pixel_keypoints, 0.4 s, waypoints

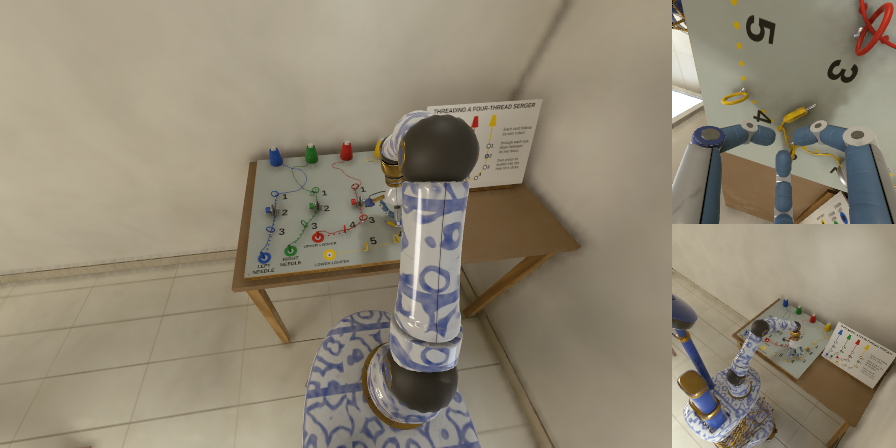R 205 -17 795, 22 70 68, 15 -71 69, 22, tips 0 -19 132, 16 10 132, -17 9 133. Base. Head -6 51. Camera 1426, 0 -62 -78

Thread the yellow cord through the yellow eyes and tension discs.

R554448509556500502563485499t500500500i500500500m500500500 B500500500 E501500
